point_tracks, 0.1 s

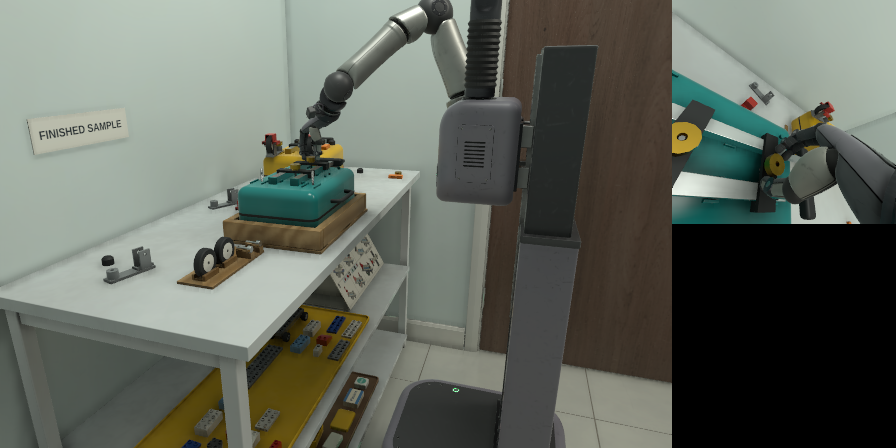R -64 -176 1278, 2 95 31, -65 -23 73, 33, tips 13 16 104, 20 63 106, 5 62 105, -9 33 56. Base. Camera 1153, -1 -95 -31
0: (309.0, 108.2, 1.241)
1: (316.9, 156.7, 1.258)
2: (304.3, 154.1, 1.297)
3: (0.013, 0.016, 0.104)
4: (0.020, 0.063, 0.106)
5: (0.005, 0.062, 0.105)
6: (-0.009, 0.033, 0.056)
base: (0.000, 0.000, 0.000)

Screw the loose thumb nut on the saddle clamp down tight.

0: (309.3, 108.4, 1.240)
1: (320.7, 155.9, 1.270)
2: (301.0, 155.3, 1.284)
3: (0.014, 0.016, 0.104)
4: (0.020, 0.063, 0.105)
5: (0.005, 0.061, 0.105)
6: (-0.009, 0.034, 0.055)
